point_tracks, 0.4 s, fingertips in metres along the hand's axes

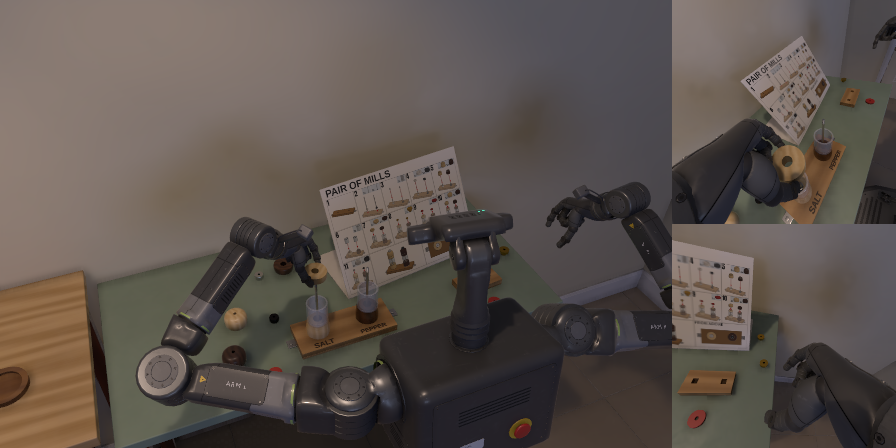R 555 21 1528, -37 74 56, -7 -63 78, 44, tips 16 6 124, 15 87 126, 6 43 74, -10 41 66, -21 40 59. L -50 108 1367, 39 76 51, -23 62 -75, 33, tips 14 -14 124, 15 -79 125, 7 -45 63, -10 -42 56, -22 -42 51. Base. Camera 1164, -2 -78 -63
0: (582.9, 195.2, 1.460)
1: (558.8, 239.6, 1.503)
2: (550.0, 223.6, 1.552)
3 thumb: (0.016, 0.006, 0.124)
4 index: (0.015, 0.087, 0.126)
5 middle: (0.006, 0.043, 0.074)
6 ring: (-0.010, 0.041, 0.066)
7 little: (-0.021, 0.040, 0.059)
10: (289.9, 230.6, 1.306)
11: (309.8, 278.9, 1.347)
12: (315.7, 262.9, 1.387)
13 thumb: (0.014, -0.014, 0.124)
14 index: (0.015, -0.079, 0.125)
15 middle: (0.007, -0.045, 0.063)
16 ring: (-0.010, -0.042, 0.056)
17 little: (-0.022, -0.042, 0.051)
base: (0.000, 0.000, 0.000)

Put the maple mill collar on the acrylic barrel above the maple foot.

0: (582.8, 195.2, 1.461)
1: (558.7, 239.6, 1.503)
2: (549.9, 223.5, 1.553)
3 thumb: (0.015, 0.006, 0.124)
5 middle: (0.006, 0.044, 0.073)
6 ring: (-0.010, 0.041, 0.065)
7 little: (-0.022, 0.040, 0.059)
10: (290.0, 232.4, 1.310)
11: (310.7, 278.2, 1.356)
12: (315.0, 266.8, 1.385)
13 thumb: (0.016, -0.026, 0.122)
14 index: (0.016, -0.067, 0.124)
15 middle: (0.007, -0.044, 0.063)
16 ring: (-0.010, -0.043, 0.056)
